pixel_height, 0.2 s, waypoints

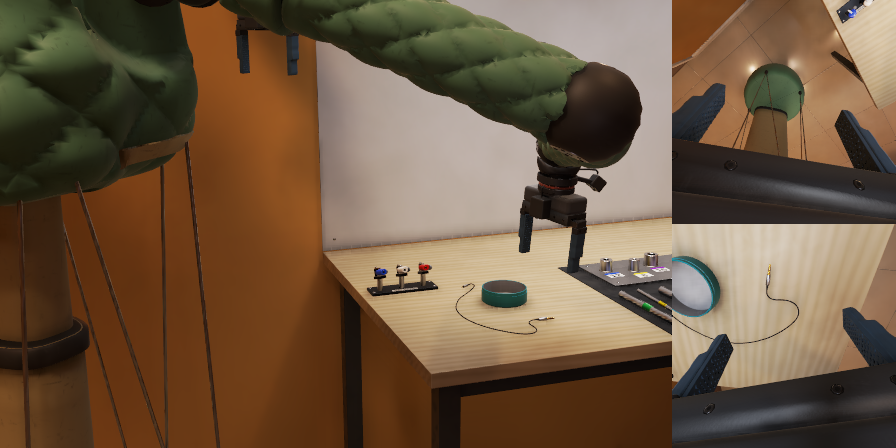R 370 472 1550, -7 100 4, 53 7 -84, 110. L -137 141 1770, 0 100 0, 81 0 -58, 110. Camera 611, -1 25 97, 100 3 0

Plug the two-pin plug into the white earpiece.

R536256126499497498500 L267067470500500500500
